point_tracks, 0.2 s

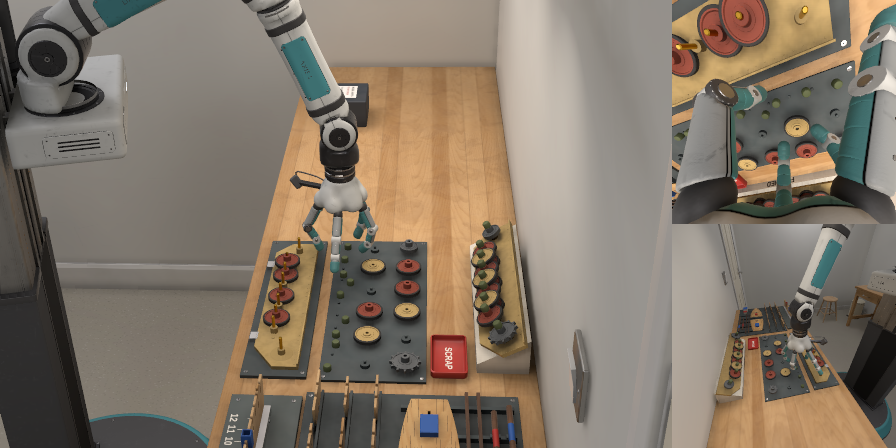R 12 35 2054, 3 85 52, 98 -12 15, 73, tips 0 -45 147, 111 -36 131, 26 36 147, -26 36 146, -112 -36 130. Base. Camera 1173, -4 -85 -52
0: (339.5, 188.5, 1.991)
1: (318.3, 243.3, 2.047)
2: (363.8, 237.5, 2.060)
3: (0.000, -0.045, 0.147)
4: (0.111, -0.036, 0.131)
5: (0.026, 0.036, 0.147)
6: (-0.026, 0.036, 0.146)
7: (-0.112, -0.036, 0.130)
base: (0.000, 0.000, 0.000)

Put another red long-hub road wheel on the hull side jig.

0: (365.7, 188.2, 1.988)
1: (344.7, 244.7, 2.039)
2: (389.0, 235.8, 2.062)
3: (0.000, -0.044, 0.147)
4: (0.112, -0.036, 0.130)
5: (0.027, 0.037, 0.147)
7: (-0.113, -0.037, 0.129)
